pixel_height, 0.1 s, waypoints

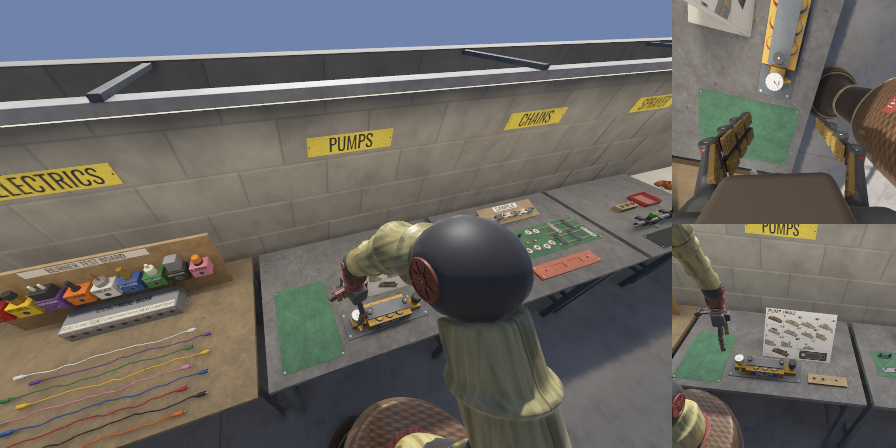R 58 801 384, 0 100 0, 53 0 -85, 100. Base. Camera 1058, 0 69 72, 100 0 0

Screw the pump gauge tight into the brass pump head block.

done
